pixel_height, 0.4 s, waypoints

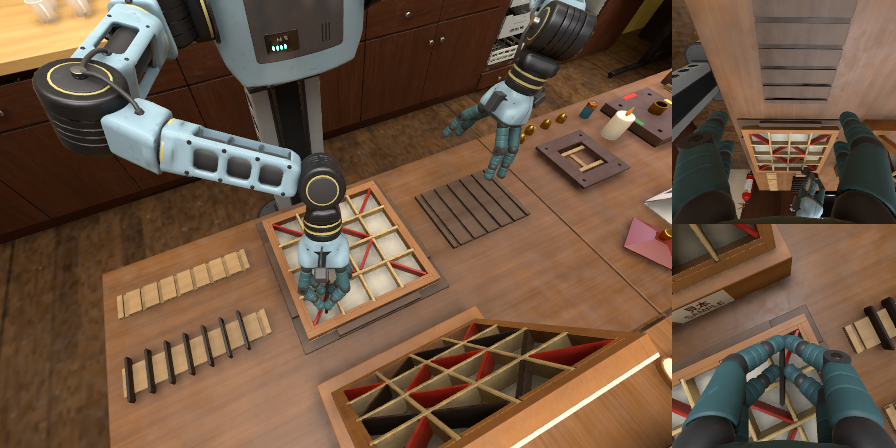R -27 543 211, 0 90 -43, -100 -1 0, 0, tips 19 -5 131, 19 7 131, -19 7 131, -19 -12 131. L 271 450 476, -27 95 -12, 42 0 -91, 112, tips 19 66 131, 19 -66 131, -19 -66 131, -19 66 131. Base. Camera 622, -1 83 56, 100 1 0

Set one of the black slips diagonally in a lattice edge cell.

R373278075496536500500t500503498i500494498m500496498r500505498 L473150172501500500500t500500500i500500500m500500500r500500500 B500500500
